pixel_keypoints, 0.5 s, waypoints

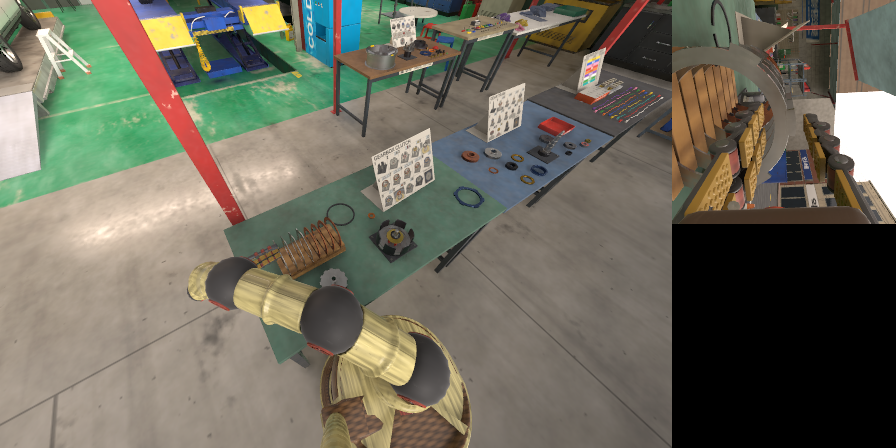R -243 107 876, 84 -44 31, 0 -58 -81, 38. Base. Camera 930, 1 -59 -81

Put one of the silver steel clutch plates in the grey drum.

R408562503438540486437537521 B500500500
